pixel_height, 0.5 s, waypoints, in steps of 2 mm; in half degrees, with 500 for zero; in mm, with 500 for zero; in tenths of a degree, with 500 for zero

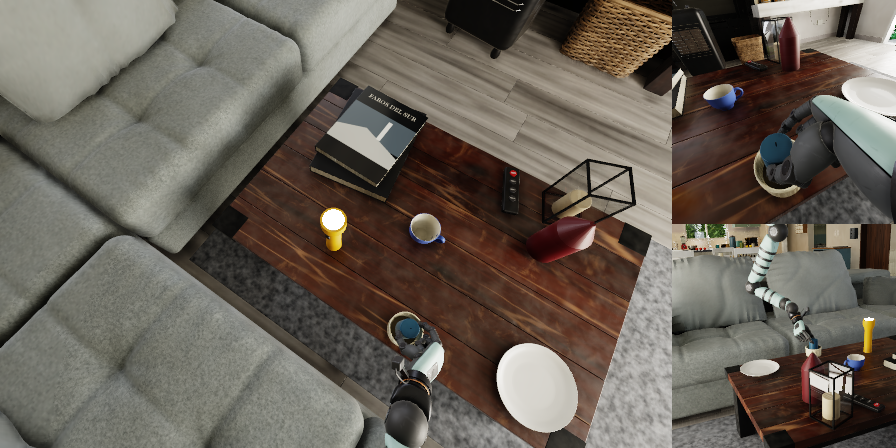R 188 808 29, -22 78 59, 96 6 27, 28, tips 16 15 124, 23 72 125, 5 45 62, -12 43 56, -28 40 51. Base. Camera 1272, 0 93 36, 100 0 0

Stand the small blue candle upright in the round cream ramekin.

R409331225500500500485t503514498i499487497m500500500r500500500l500500500 B500500500
